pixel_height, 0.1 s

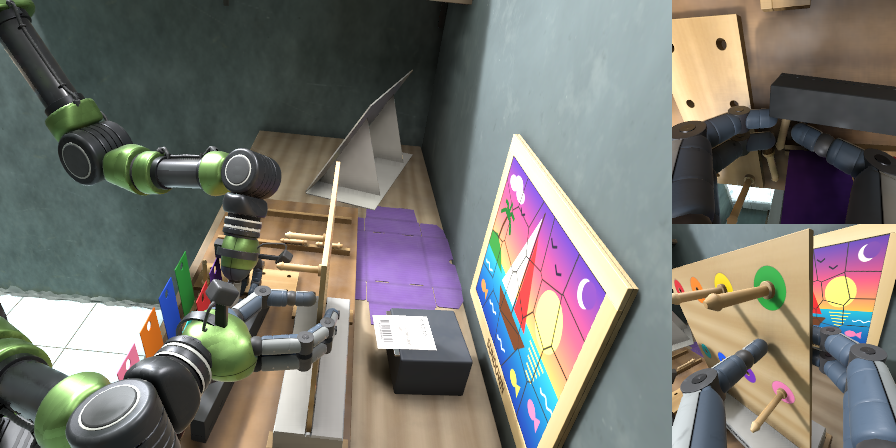R 10 386 456, 85 0 53, 53 0 -85, 31, tips 0 -25 145, 12 24 147, -12 23 146. L -111 588 711, 2 99 14, -18 14 -97, 12, tips 0 15 129, 12 -14 130, -12 -15 130. Base. Camera 614, 5 50 86, 100 -9 0

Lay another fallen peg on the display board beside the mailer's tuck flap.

R314312228500500500499t500500500i500500500m500500500 L243304018500500500500t500500500i500500500m500500500 B500500500
